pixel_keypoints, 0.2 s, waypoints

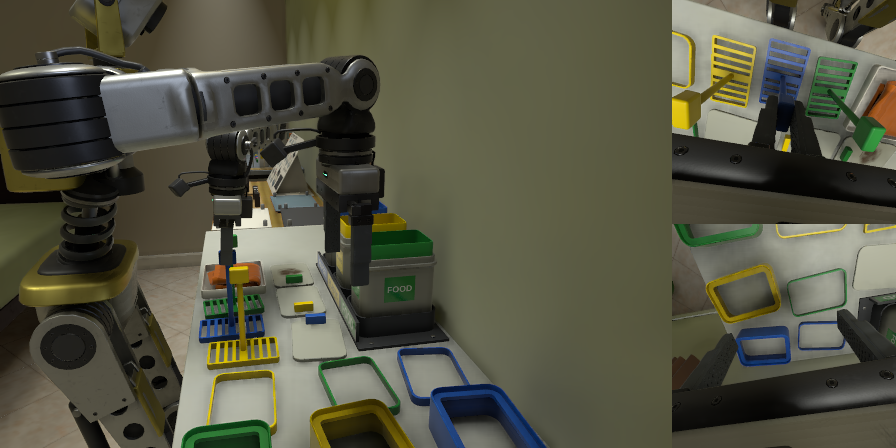R 11 42 602, 0 96 27, -26 -26 93, 110. L -204 60 892, -7 96 26, -23 -26 94, 15. Base. Camera 457, 0 -96 -27

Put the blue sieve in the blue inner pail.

L393441499392532496392538503
